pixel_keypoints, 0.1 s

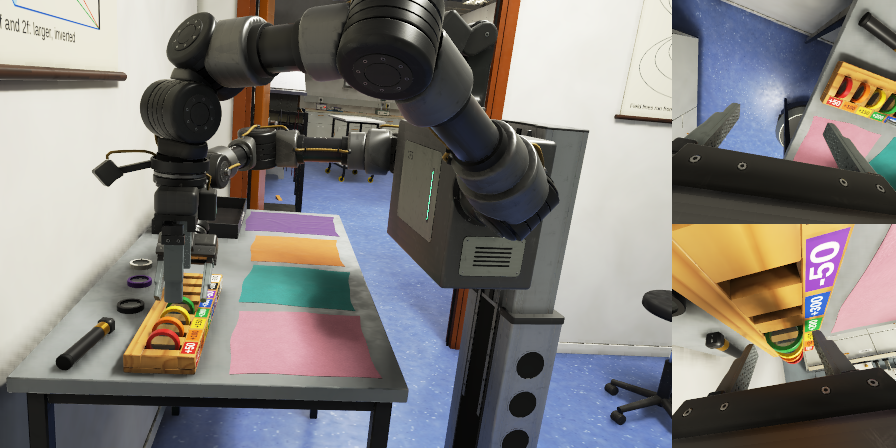R -291 132 1012, 0 86 -50, 99 6 11, 73. L -204 65 696, -9 97 25, -18 -26 95, 110. Base. Camera 464, 9 -97 -25

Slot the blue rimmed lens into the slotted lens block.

R355495511321575513371579516 L344438500 B500500500
